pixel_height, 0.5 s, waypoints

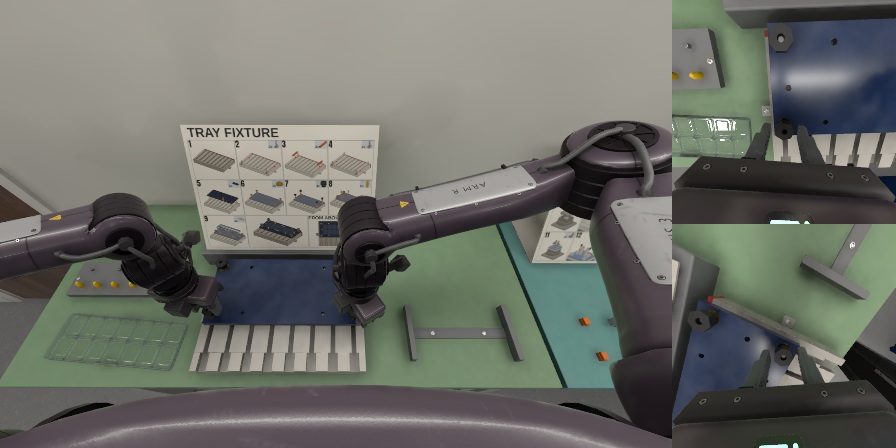R 41 591 198, 0 100 0, 52 0 -86, 38. L -278 585 200, 0 100 -1, 99 0 -12, 38. Base. Head 0 54. Camera 674, 0 81 58, 100 0 0

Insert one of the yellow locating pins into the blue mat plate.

R368303120500500500500 L159289119500435501488 B500500500
